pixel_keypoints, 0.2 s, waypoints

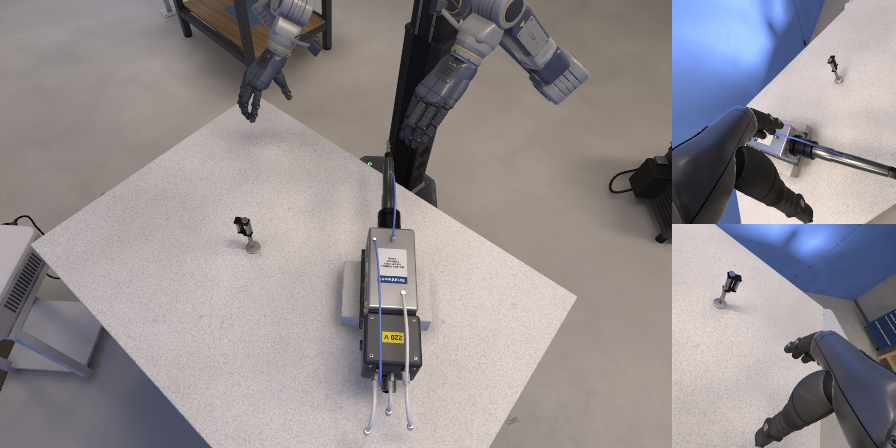R -166 -296 1071, 0 55 83, -75 55 -37, 96, tips 15 -12 123, 21 106 124, 4 106 125, -13 107 122, -28 104 102. L 180 -207 858, 0 55 83, 75 -55 37, 96, tips 15 12 123, 21 -106 124, 4 -106 125, -13 -107 122, -28 -104 102. Camera 1849, 0 -55 -83

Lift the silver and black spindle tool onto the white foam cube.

R434263493456311491424338497t500512501i500487501m500488500r500488500l500491505 L608280491
